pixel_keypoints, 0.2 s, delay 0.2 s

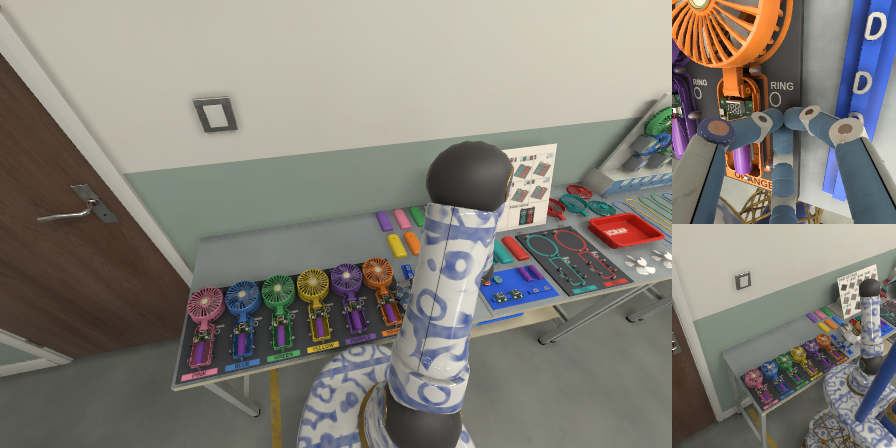R 200 219 764, -43 48 76, 82 56 11, 4, tips 0 -10 146, 8 4 146, -10 5 146. Base. Camera 731, 0 -69 -73

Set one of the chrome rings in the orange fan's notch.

R595591498562603501570612501t500497501i501502501m500501500 B500500500
